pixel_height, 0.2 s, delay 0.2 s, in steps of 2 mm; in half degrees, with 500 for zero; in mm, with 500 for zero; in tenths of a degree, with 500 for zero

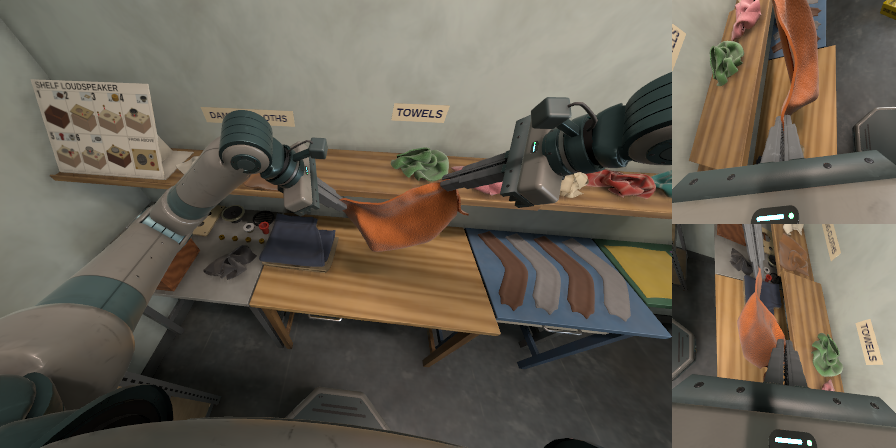R 228 276 363, -39 72 57, 35 -45 82, 3. L 9 365 395, 54 77 33, 11 32 -94, 3. Base. Camera 1613, 0 74 67, 100 0 0

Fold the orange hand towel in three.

R448200644493492533499 L338185649514495523497 B500500500
